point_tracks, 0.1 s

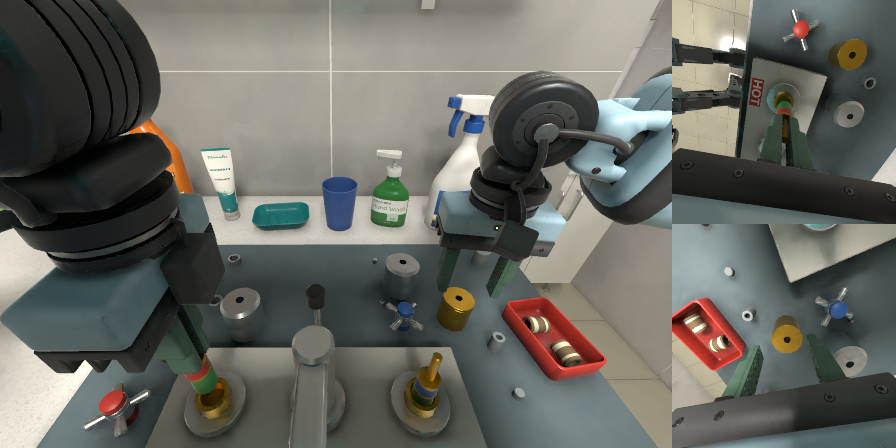R 174 78 362, 0 82 58, -99 -9 12, 54. L -123 106 232, 0 82 58, -1 -58 82, 7. Base. Camera 361, 0 -82 -58
0: (499.3, 203.9, 0.293)
1: (497.4, 285.7, 0.358)
2: (438.6, 279.2, 0.367)
10: (125.0, 236.9, 0.163)
11: (194.6, 335.1, 0.243)
12: (181.0, 365.5, 0.221)
base: (0.000, 0.000, 0.000)

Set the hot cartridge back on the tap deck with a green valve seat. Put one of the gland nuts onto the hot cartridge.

0: (495.9, 203.4, 0.294)
1: (493.0, 281.8, 0.363)
2: (437.1, 281.9, 0.363)
10: (124.7, 236.6, 0.163)
11: (192.9, 338.4, 0.240)
12: (182.7, 361.1, 0.224)
